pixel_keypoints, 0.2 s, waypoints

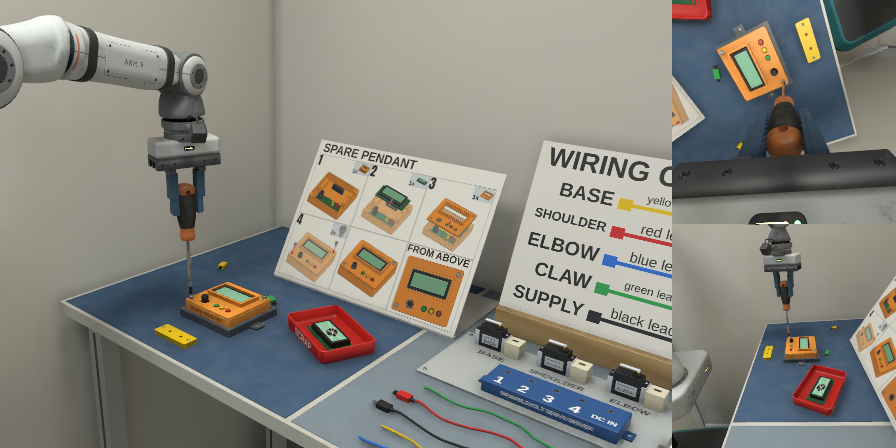R -256 -30 1182, -2 95 32, -84 15 -52, 32. Camera 566, 2 -95 -32

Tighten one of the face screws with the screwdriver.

R348370500359467503344477496
